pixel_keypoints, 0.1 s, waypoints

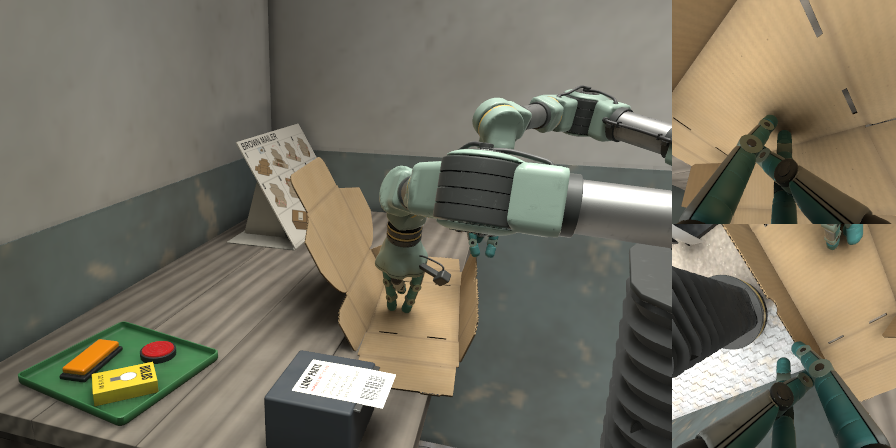R 290 44 1072, -6 99 12, -27 -13 95, 30, tips 0 34 130, 12 12 155, -15 8 155. L 114 149 1032, -1 84 54, -31 51 -80, 25, tips 0 -33 131, 15 -9 156, -10 -5 154. Base. Camera 1286, 0 -96 -29

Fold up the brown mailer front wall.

R647435519642529516642525511t500501499i499499500m500501500 L573530490564623486574597494t500500500i518502501m495497501 B500500500
